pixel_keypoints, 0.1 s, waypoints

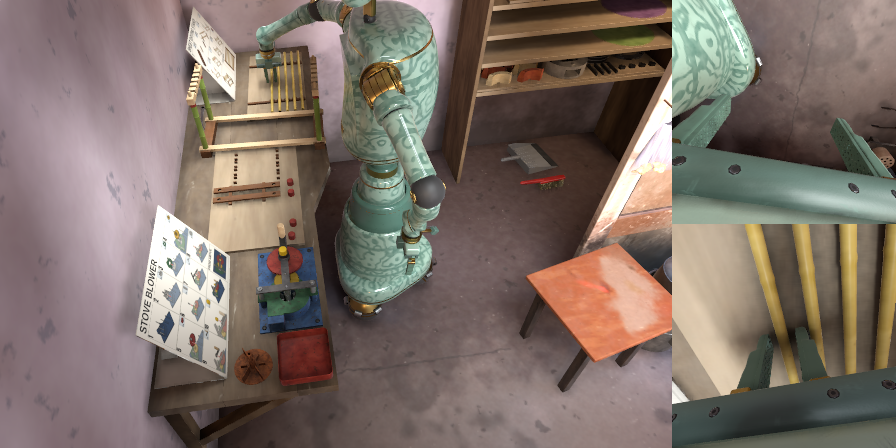R -298 -669 2264, 4 68 73, 99 -10 4, 26. L 253 124 1761, -2 65 76, 5 76 -65, 110. Base. Camera 2020, -4 -68 -73

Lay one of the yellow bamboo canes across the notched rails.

R432247500433284500437283500 L573518500 B500500500
